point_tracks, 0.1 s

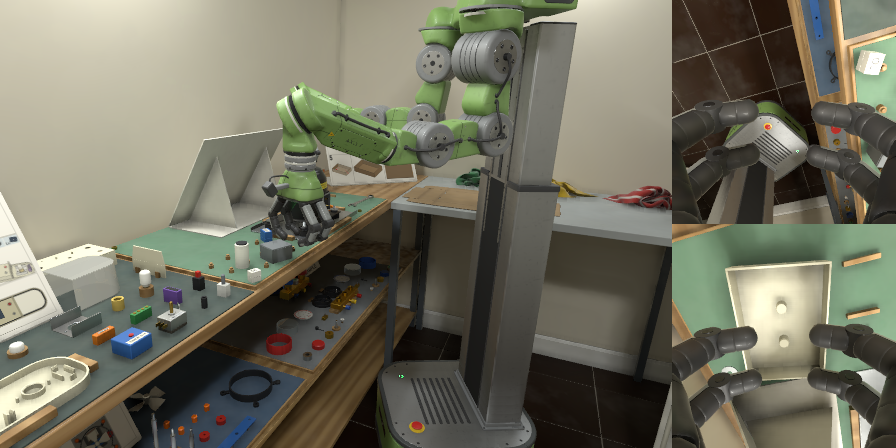R -129 -223 1735, -2 96 29, 80 19 -57, 34, tips 18 -25 130, 18 25 131, -18 25 131, -18 -25 131. L -74 36 930, -4 95 32, -74 -24 62, 35, tips 18 26 131, 18 -25 131, -18 -26 131, -18 25 130. Base. Camera 1248, 2 -96 -29
0: (300.8, 131.5, 1.701)
1: (295.3, 163.0, 1.751)
2: (306.2, 164.7, 1.720)
3: (0.018, -0.025, 0.130)
4: (0.018, 0.025, 0.131)
5: (-0.018, 0.025, 0.131)
6: (-0.018, -0.025, 0.131)
10: (299.0, 182.7, 0.892)
11: (289.0, 237.3, 0.947)
12: (307.9, 244.4, 0.912)
13: (0.018, 0.026, 0.131)
14: (0.018, -0.025, 0.131)
15: (-0.018, -0.026, 0.131)
16: (-0.018, 0.025, 0.130)
base: (0.000, 0.000, 0.000)

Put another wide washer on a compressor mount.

0: (301.2, 131.3, 1.702)
1: (295.7, 162.9, 1.751)
2: (306.6, 164.6, 1.721)
10: (299.7, 182.2, 0.892)
11: (289.5, 236.8, 0.947)
12: (308.6, 244.0, 0.912)
15: (-0.018, -0.026, 0.130)
16: (-0.018, 0.025, 0.131)
base: (0.000, 0.000, 0.036)
